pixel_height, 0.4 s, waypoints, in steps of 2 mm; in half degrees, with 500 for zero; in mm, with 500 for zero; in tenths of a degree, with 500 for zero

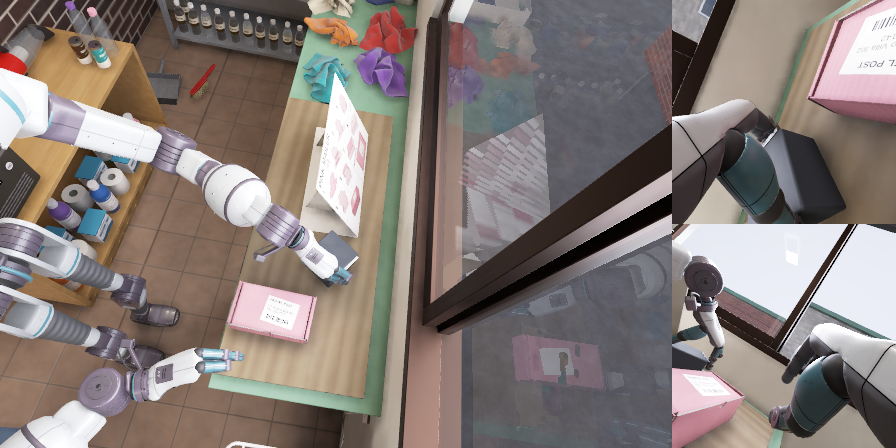R -148 966 101, 77 62 15, 61 -78 13, 23, tips 21 28 153, 22 88 155, 9 55 93. L 88 1058 383, 28 90 32, -77 1 64, 119, tips 19 16 150, 30 -131 153, 6 -123 155. Base. Camera 1949, 10 90 43, 99 -11 0

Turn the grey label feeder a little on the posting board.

R229360491500500500501t500501500i500499500 L329270446502469501487t504493502i499511504m500500500
